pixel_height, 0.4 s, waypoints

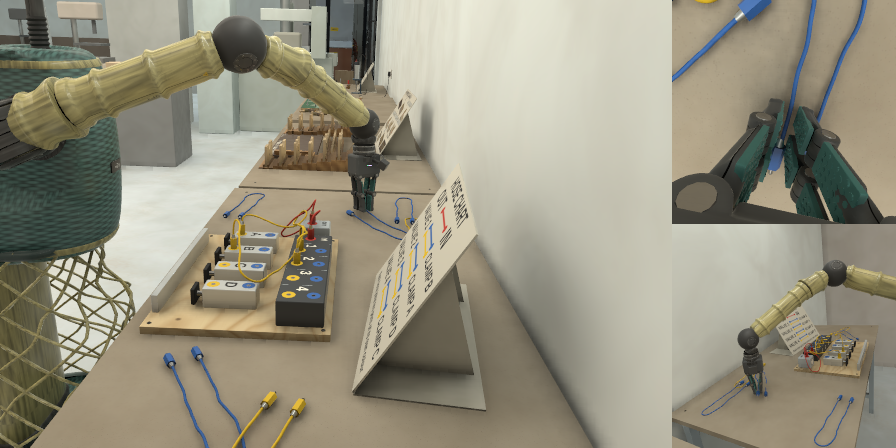R 94 466 1519, 3 100 -6, -86 0 -51, 13. Base. Camera 501, 1 33 94, 100 -3 0

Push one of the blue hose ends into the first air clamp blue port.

R350194078496439495494 B500500500
